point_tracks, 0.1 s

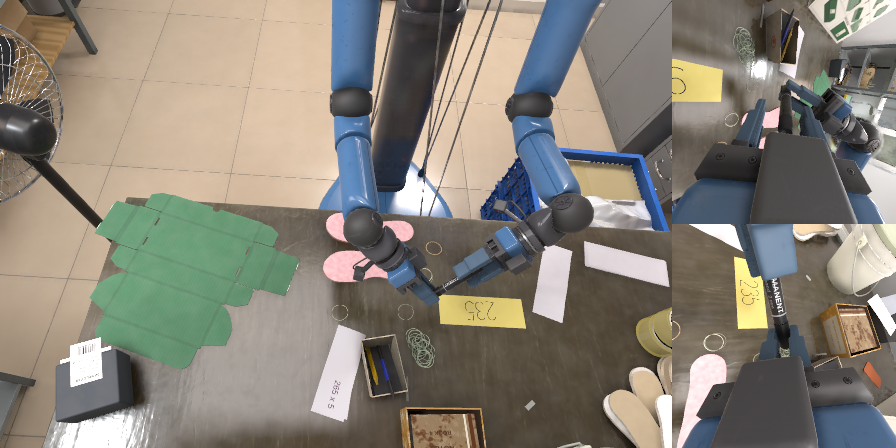R 199 150 868, 66 64 39, -1 53 -85, 18. L 271 106 841, -74 56 36, -62 -39 -67, 50. Base. Camera 973, 5 -47 -88
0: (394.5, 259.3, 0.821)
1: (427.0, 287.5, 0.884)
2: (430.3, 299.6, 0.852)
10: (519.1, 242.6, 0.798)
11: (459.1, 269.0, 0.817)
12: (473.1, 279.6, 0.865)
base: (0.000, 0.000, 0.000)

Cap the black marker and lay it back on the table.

0: (385.5, 264.1, 0.828)
1: (416.6, 294.1, 0.889)
2: (418.3, 300.8, 0.872)
10: (534.2, 233.8, 0.784)
11: (473.2, 261.8, 0.809)
12: (488.3, 272.9, 0.853)
